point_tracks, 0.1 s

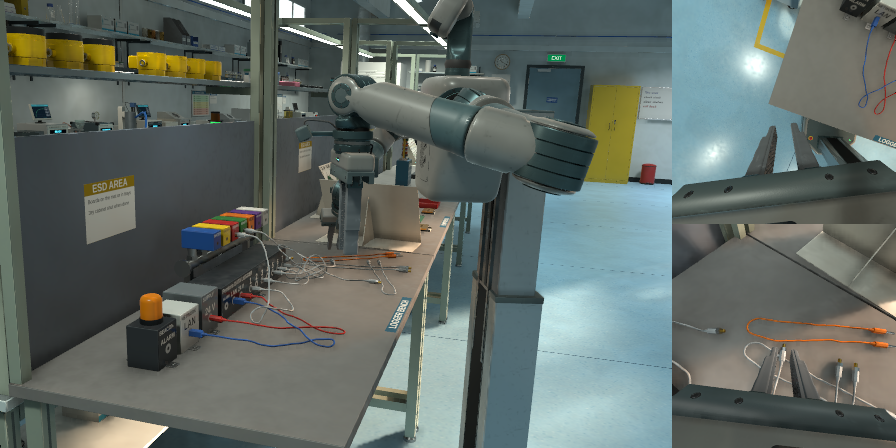R -8 78 2200, -14 72 68, 98 -1 21, 23. L 22 38 1067, -4 98 20, -22 -21 95, 27. Base. Camera 1405, 4 -98 -21
0: (337.5, 220.4, 2.119)
1: (327.1, 244.3, 2.195)
2: (338.6, 244.1, 2.204)
10: (349.9, 176.8, 1.043)
11: (344.0, 241.1, 1.090)
12: (350.4, 247.4, 1.045)
base: (0.000, 0.000, 0.000)

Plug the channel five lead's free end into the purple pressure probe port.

0: (335.2, 227.3, 2.140)
1: (325.9, 252.5, 2.211)
2: (337.4, 252.3, 2.219)
10: (349.8, 176.8, 1.043)
11: (343.9, 241.0, 1.090)
12: (350.3, 247.4, 1.045)
